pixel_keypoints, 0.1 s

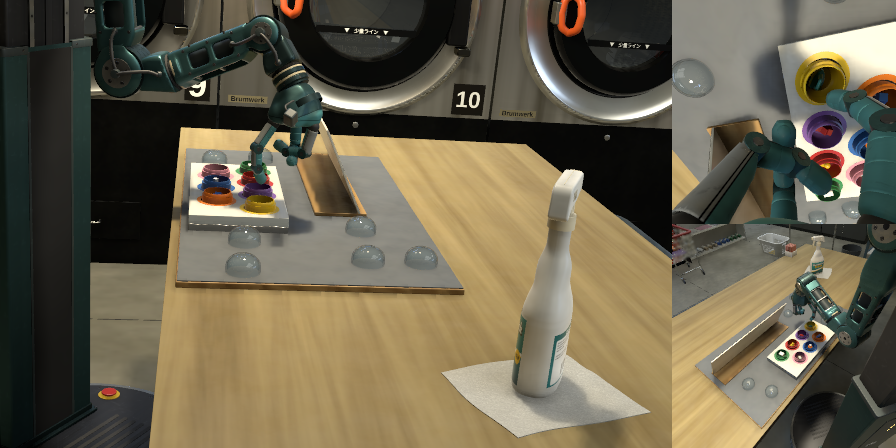R -78 -88 1742, -8 95 31, -83 -23 50, 52, tips 0 31 98, 48 28 152, 14 -8 117. Base. Camera 560, 8 -95 -31

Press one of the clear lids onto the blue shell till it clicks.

R463345502476452502440437503t500498507i500500500m505496489 B500500500
